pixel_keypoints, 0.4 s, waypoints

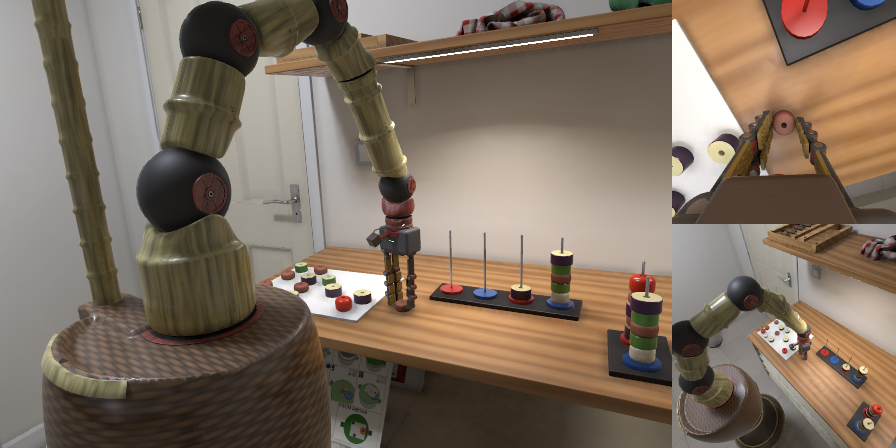R 163 180 1141, 8 97 23, 63 13 -77, 38. Base. Camera 482, -8 -97 -23

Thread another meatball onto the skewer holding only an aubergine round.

R575496484569565482585571486 B500500500
